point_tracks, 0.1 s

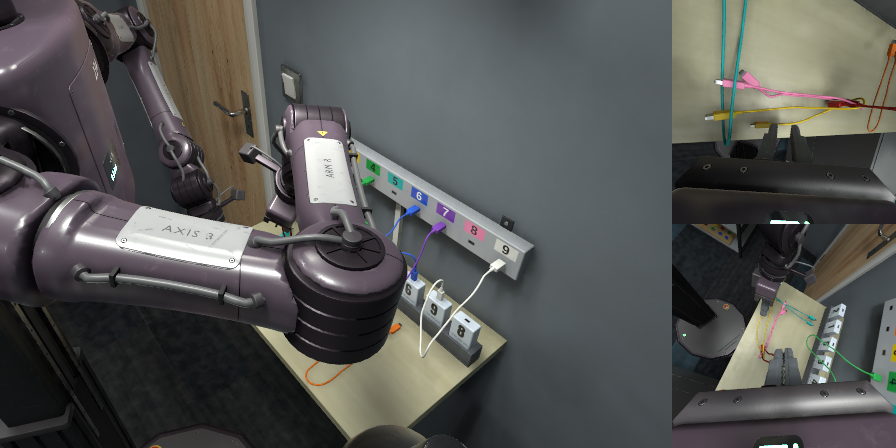R -97 -12 862, -25 37 89, 38 -81 44, 2. L -221 103 1048, 34 84 43, 62 15 -77, 18. Base. Camera 796, 0 -77 -63
0: (293.6, 187.6, 0.755)
1: (279.5, 221.1, 0.857)
2: (284.7, 211.4, 0.867)
10: (210.8, 224.1, 0.996)
11: (239.3, 271.2, 1.033)
12: (231.6, 267.4, 1.063)
base: (0.000, 0.000, 0.000)

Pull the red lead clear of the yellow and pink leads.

0: (293.1, 187.5, 0.755)
1: (279.3, 220.6, 0.858)
2: (284.0, 211.8, 0.866)
10: (218.1, 220.9, 0.999)
11: (248.4, 268.0, 1.027)
12: (236.6, 268.9, 1.050)
